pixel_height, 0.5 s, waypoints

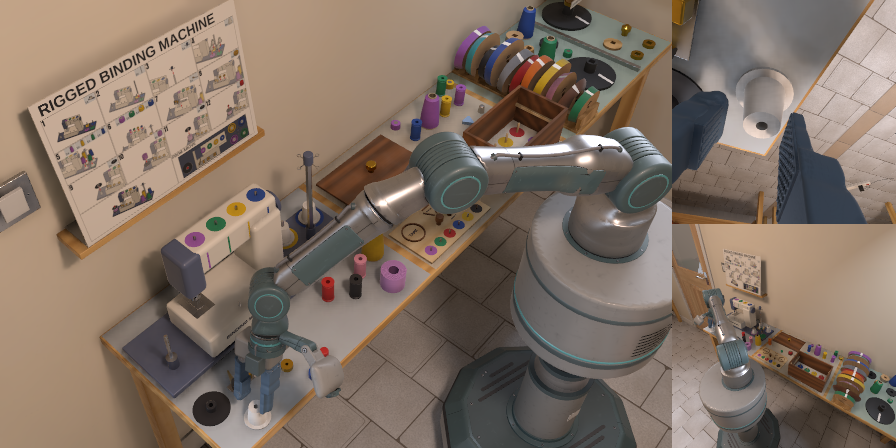R -135 1282 706, -8 93 -35, 85 -12 -52, 42. Base. Camera 1341, 0 74 68, 100 0 0

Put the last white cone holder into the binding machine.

R262412036500500500495 B500500500
